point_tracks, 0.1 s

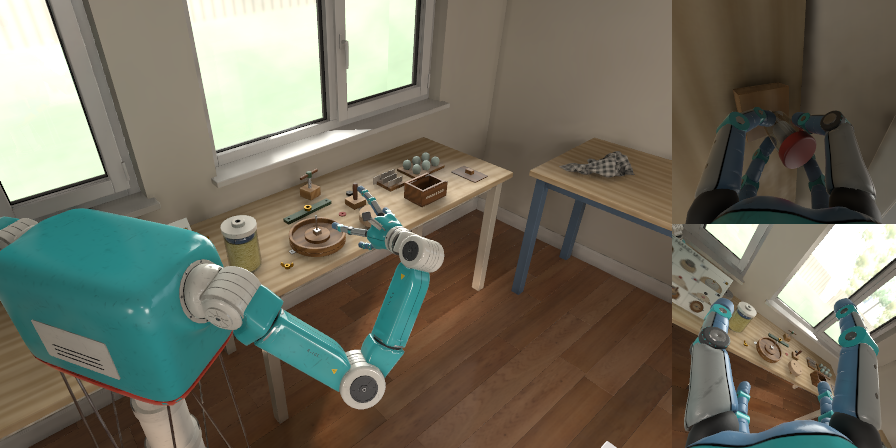R 62 -14 1110, -53 -35 77, 85 -25 46, 126, tips 0 -73 123, 72 0 123, 0 72 123, -72 0 123. L -1020 176 1665, -30 46 83, -93 -33 -15, 29, tips 0 21 122, 21 0 122, 0 -22 122, -21 0 122. Base. Camera 1103, -4 -83 -55
0: (392.2, 236.0, 1.017)
1: (335.0, 225.1, 1.076)
2: (385.4, 210.0, 1.144)
3: (0.000, -0.073, 0.123)
4: (0.072, 0.000, 0.123)
5: (0.000, 0.072, 0.123)
6: (-0.072, 0.000, 0.123)
10: (43.5, 258.8, 1.565)
11: (43.9, 269.9, 1.662)
12: (57.8, 274.2, 1.669)
13: (0.000, 0.021, 0.122)
14: (0.021, 0.000, 0.122)
15: (0.000, -0.022, 0.122)
16: (-0.021, 0.000, 0.122)
base: (0.000, 0.000, 0.000)

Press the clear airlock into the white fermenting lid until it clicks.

0: (392.2, 236.0, 1.017)
1: (335.1, 225.1, 1.076)
2: (385.5, 209.9, 1.144)
10: (41.6, 252.8, 1.552)
11: (44.4, 264.9, 1.650)
12: (54.2, 268.0, 1.655)
13: (0.000, 0.010, 0.117)
14: (0.003, 0.000, 0.114)
15: (0.000, -0.004, 0.114)
16: (-0.004, 0.000, 0.114)
